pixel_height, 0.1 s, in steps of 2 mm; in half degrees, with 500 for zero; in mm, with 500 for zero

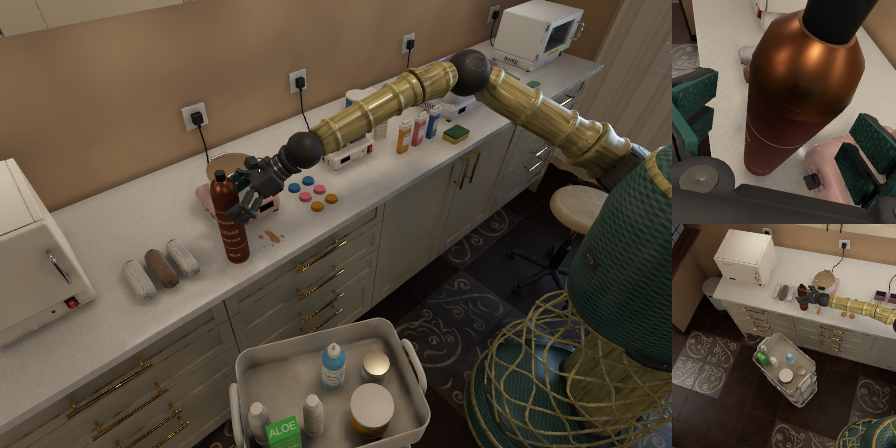R -252 657 751, -80 56 -19, -23 0 97, 112. Camera 1763, 1 69 72, 100 -2 0

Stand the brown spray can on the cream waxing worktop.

R246196558500500500500
